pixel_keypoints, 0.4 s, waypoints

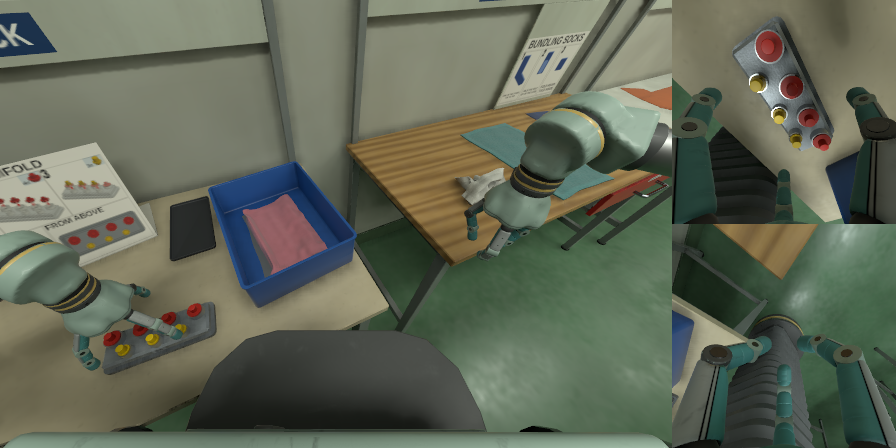R 303 40 482, -1 67 75, 52 64 -57, 35, tips 0 -25 147, 22 13 147, -22 13 146. L -405 214 486, 0 67 74, -37 -69 62, 142, tips 0 82 146, 71 -41 146, -71 -41 146. Base. Head 0 48. Camera 604, 0 -67 -75

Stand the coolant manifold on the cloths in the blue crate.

R680463500634512504659544497i500500500m500500500 L288643629326622597319728620t500500500i500500500m500500500 B500500500
